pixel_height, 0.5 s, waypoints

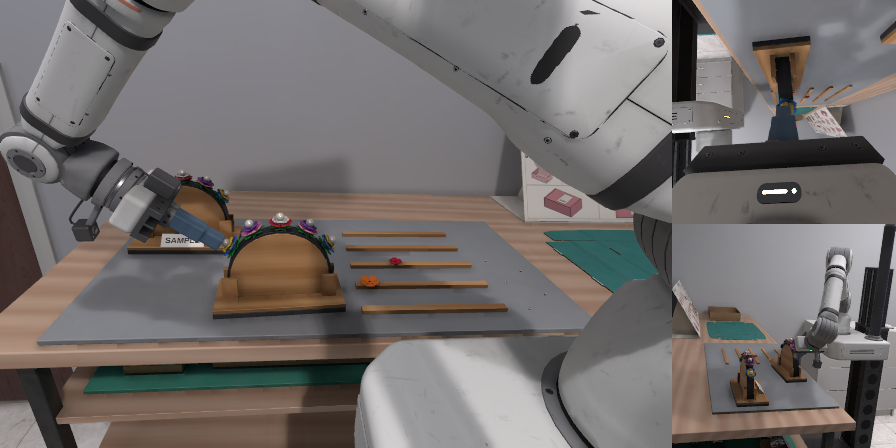R -162 246 473, 80 58 13, -16 -1 99, 0. Base. Camera 367, 2 41 91, 100 -5 0

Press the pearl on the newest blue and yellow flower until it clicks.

R206232130499500504540
